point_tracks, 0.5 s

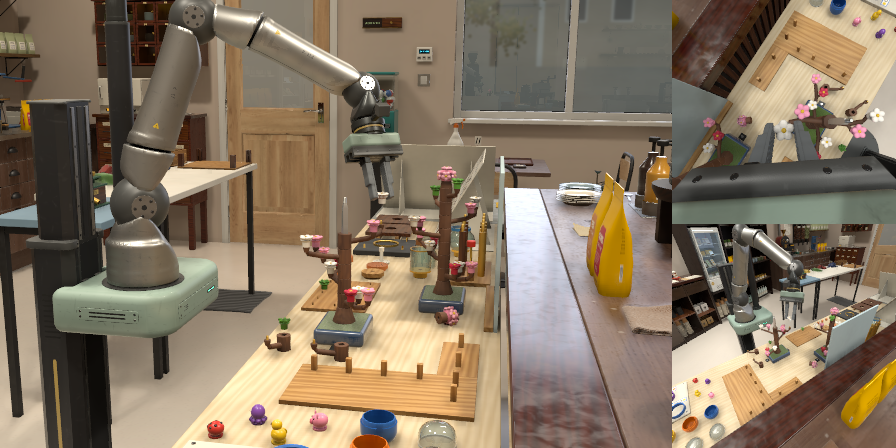R 91 -62 1543, 17 96 -22, -91 7 -40, 25. Camera 526, 0 -98 -19
0: (369.3, 136.1, 1.570)
1: (390.3, 191.5, 1.552)
2: (370.3, 192.8, 1.534)

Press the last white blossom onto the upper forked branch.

0: (369.0, 148.5, 1.575)
1: (387.7, 204.0, 1.555)
2: (372.3, 205.1, 1.541)
